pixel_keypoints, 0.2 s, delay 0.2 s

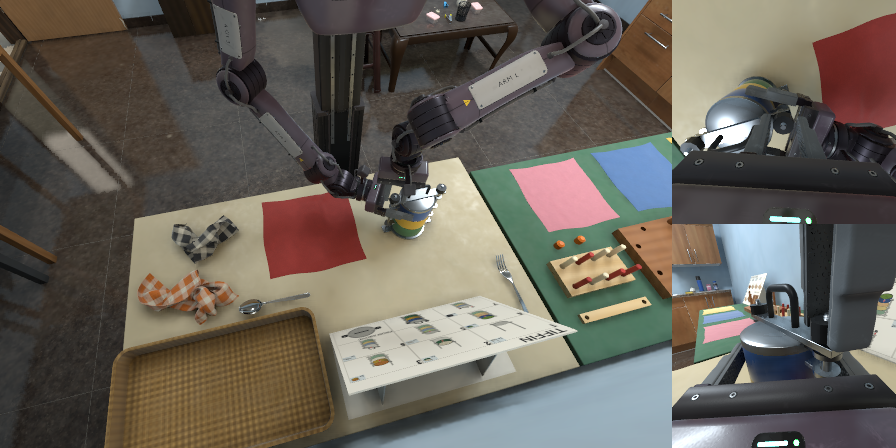R 210 -62 878, 96 26 -15, -30 82 -49, 95. L 154 -72 823, -1 51 86, -99 -12 6, 32. Base. Camera 844, 1 -51 -86

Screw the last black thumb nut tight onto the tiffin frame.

R533450500578444498571488503 L567412500554457499562458501 B500500500
